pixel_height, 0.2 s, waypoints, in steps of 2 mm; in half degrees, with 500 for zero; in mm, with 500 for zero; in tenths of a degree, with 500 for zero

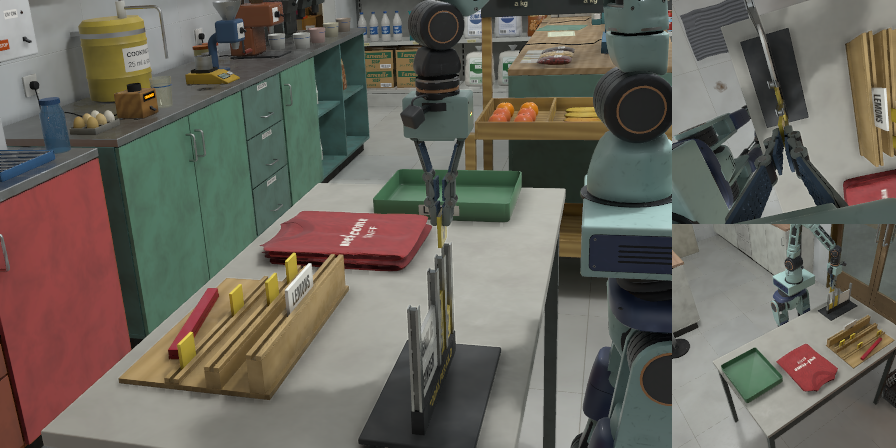R 132 409 1193, 0 100 0, -95 0 30, 5. Base. Camera 1498, -2 33 94, 100 7 0

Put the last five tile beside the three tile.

R441212543500500500495
